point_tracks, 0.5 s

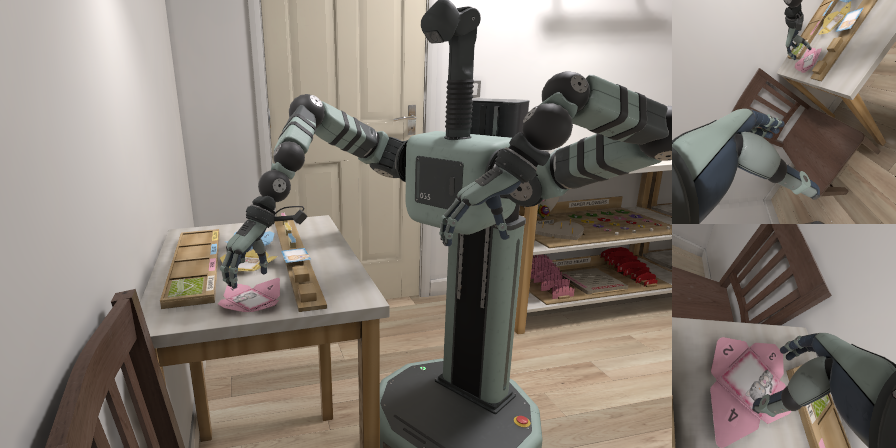R -187 111 1027, 3 95 31, -70 24 -67, 69, tips 12 -2 104, 21 80 105, 5 80 105, -8 34 55. L 231 19 800, 4 95 32, 100 -5 3, 81, tips 13 10 103, 18 -89 104, 3 -89 105, -11 -90 102. Base. Camera 476, -3 -95 -31
0: (242.3, 221.4, 0.989)
1: (264.0, 268.4, 1.057)
2: (229.6, 281.6, 0.996)
3: (0.012, -0.002, 0.104)
4: (0.021, 0.080, 0.105)
5: (0.005, 0.080, 0.105)
6: (-0.008, 0.034, 0.055)
10: (478.3, 163.1, 0.762)
11: (503.9, 232.9, 0.801)
12: (444.0, 235.7, 0.799)
13: (0.013, 0.010, 0.103)
14: (0.018, -0.089, 0.104)
15: (0.003, -0.089, 0.105)
16: (-0.011, -0.090, 0.102)
base: (0.000, 0.000, 0.000)

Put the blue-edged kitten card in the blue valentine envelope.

0: (248.5, 214.3, 1.006)
1: (270.6, 261.0, 1.073)
2: (234.8, 273.3, 1.015)
3: (0.012, -0.003, 0.104)
4: (0.020, 0.081, 0.105)
5: (0.005, 0.081, 0.105)
10: (478.3, 163.2, 0.762)
11: (504.0, 233.0, 0.801)
12: (444.0, 235.8, 0.799)
